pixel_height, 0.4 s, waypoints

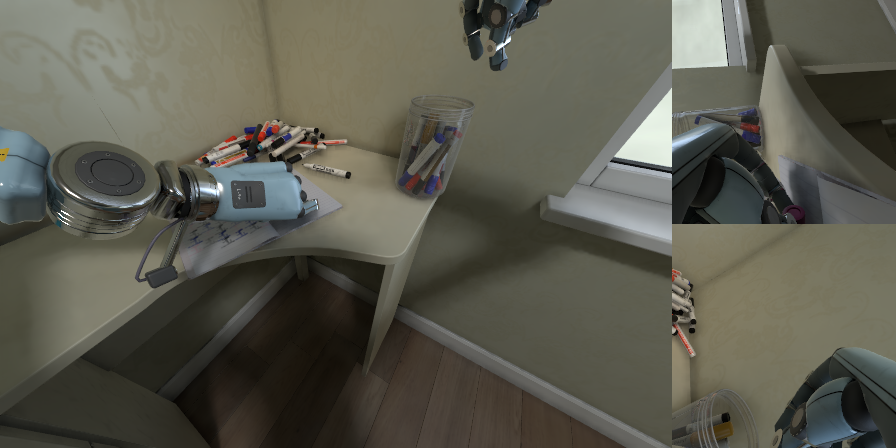R 194 27 365, 32 91 26, -27 -17 95, 6, tips 17 68 126, 16 111 127, 7 70 81, -10 63 72, -21 61 63. L -88 252 337, -21 61 76, -97 -8 -21, 0, tips 18 -73 127, 17 -103 127, 7 -69 65, -10 -65 57, -22 -63 50. Camera 275, 0 66 75, 100 0 0

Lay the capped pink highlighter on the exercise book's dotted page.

R488050248500500500499t499499500i500500500m499500501r501500499l501500500 L287206021498500500500t500497499i501504499m500500499r500500500l501500500
